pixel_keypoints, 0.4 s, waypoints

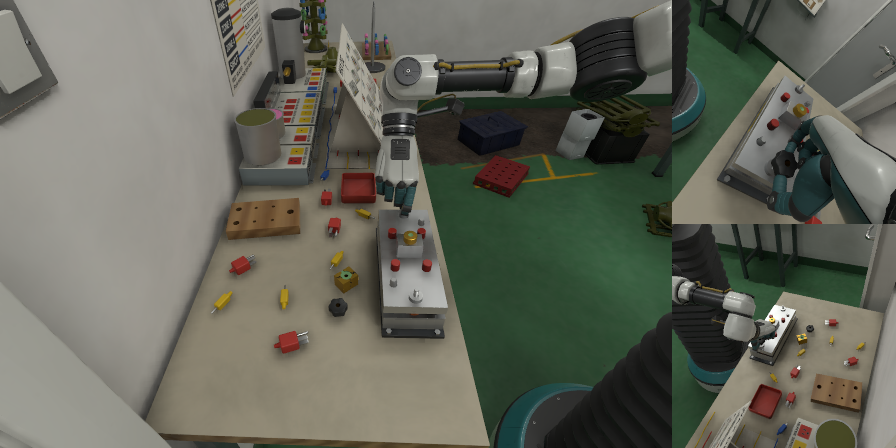R 132 -35 717, 4 74 67, -8 67 -74, 15, tips 17 25 107, 18 67 107, 6 45 63, -10 43 56, -22 42 51. Base. Camera 550, -4 -74 -67

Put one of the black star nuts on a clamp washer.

R569398505563471496565481512t500508497i502490496m500500500r500500500l501499501 B500500500
